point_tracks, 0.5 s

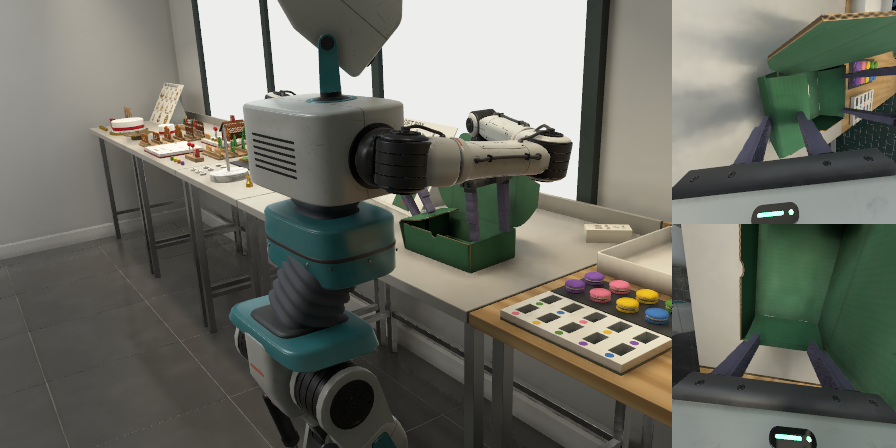R 370 17 1512, 12 97 22, 82 -22 52, 89. L 238 -28 1700, 40 88 -26, 40 -42 -81, 50. Base. Camera 582, -6 -95 -30
0: (485.7, 181.1, 1.485)
1: (472.7, 235.4, 1.484)
2: (504.3, 225.0, 1.541)
10: (404.1, 174.3, 1.731)
11: (429.9, 206.7, 1.671)
12: (416.5, 218.0, 1.728)
base: (0.000, 0.000, 0.000)

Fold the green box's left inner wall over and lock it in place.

0: (486.9, 188.8, 1.489)
1: (473.9, 242.9, 1.488)
2: (505.5, 232.4, 1.545)
10: (419.3, 175.3, 1.683)
11: (438.5, 217.2, 1.656)
12: (421.7, 220.3, 1.715)
